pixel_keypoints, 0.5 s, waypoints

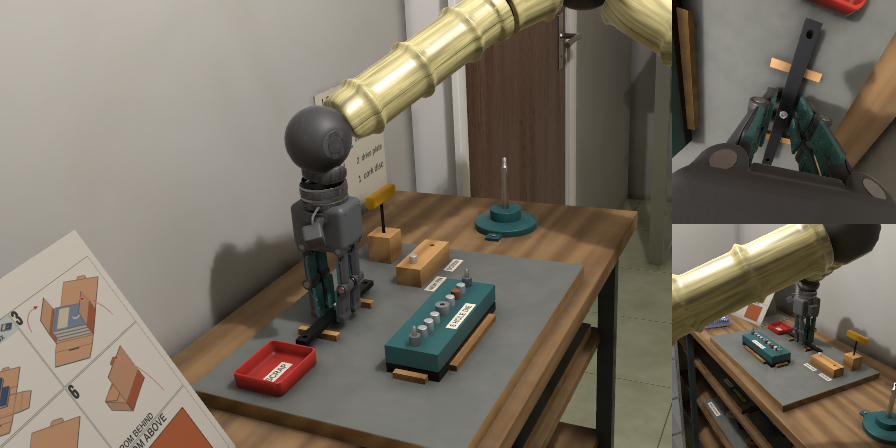R -1 106 1173, 9 93 36, -87 -10 49, 28. Base. Camera 568, -10 -93 -36

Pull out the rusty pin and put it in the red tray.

R508427472531557472501551473 B501500500
